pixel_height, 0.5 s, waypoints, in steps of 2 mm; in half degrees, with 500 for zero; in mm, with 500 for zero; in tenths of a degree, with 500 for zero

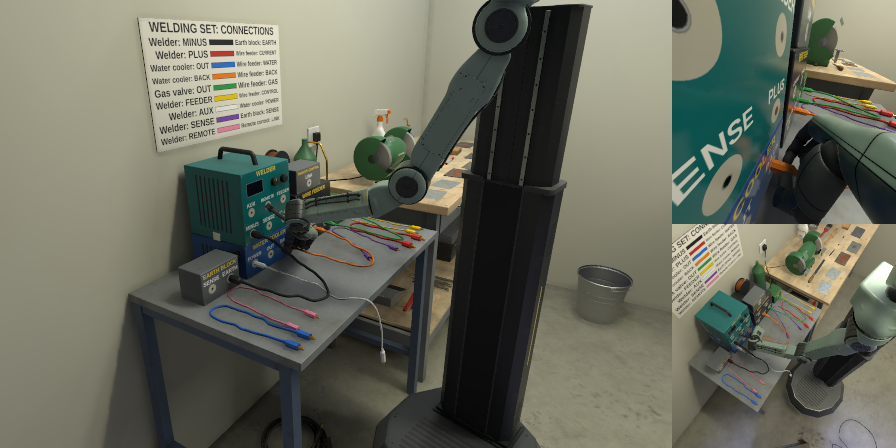R -155 649 1412, -41 88 25, 53 0 85, 2, tips 20 41 127, 24 71 130, 8 54 75, -14 52 67. Base. Camera 1480, 0 37 93, 100 0 0

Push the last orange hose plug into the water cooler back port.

R289249416500499500498t505521489i505478487m500500500r500500500 B500500500
